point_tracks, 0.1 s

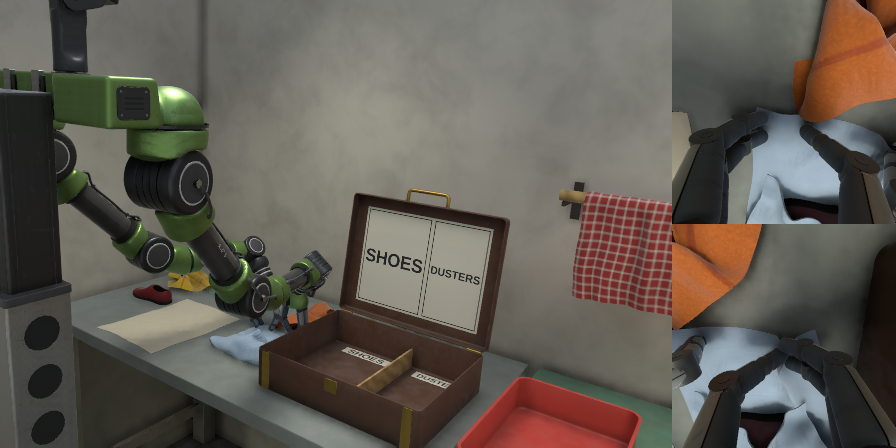R -128 327 1737, -5 97 23, 81 18 -55, 0, tips 0 -6 143, 12 3 144, -12 7 145. L -222 313 1824, -6 97 23, 81 17 -55, 34, tips 0 26 146, 12 -25 147, -12 -25 147. Base. Camera 1532, 5 -97 -23
0: (293.5, 294.8, 1.709)
1: (289.4, 331.8, 1.743)
2: (294.6, 333.7, 1.732)
3: (0.000, -0.006, 0.143)
4: (0.012, 0.003, 0.144)
5: (-0.012, 0.007, 0.145)
10: (265.2, 286.6, 1.797)
11: (270.6, 325.3, 1.809)
12: (257.7, 320.7, 1.839)
13: (0.000, 0.026, 0.146)
14: (0.012, -0.025, 0.147)
15: (-0.012, -0.025, 0.147)
base: (0.000, 0.000, 0.000)

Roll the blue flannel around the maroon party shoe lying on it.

0: (293.5, 294.9, 1.710)
1: (289.4, 331.9, 1.743)
2: (294.6, 333.8, 1.732)
3: (0.000, 0.001, 0.140)
4: (0.012, -0.001, 0.143)
5: (-0.012, 0.001, 0.143)
10: (265.3, 287.2, 1.798)
11: (270.7, 325.9, 1.810)
12: (257.9, 321.2, 1.840)
